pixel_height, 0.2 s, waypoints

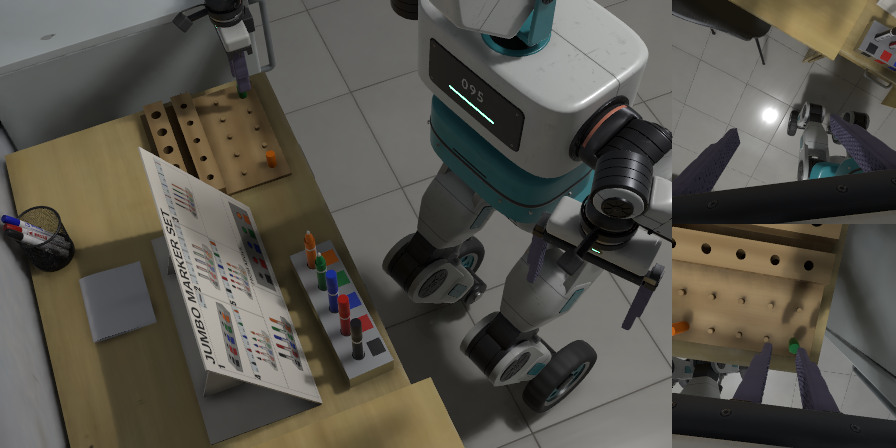R -268 1320 1213, 1 100 -1, -36 1 93, 34. L 269 1091 583, 0 100 0, -84 0 54, 128. Base. Camera 1398, -5 84 55, 100 6 0

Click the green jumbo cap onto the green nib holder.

R238074070500500501500 L580294306 B500500500
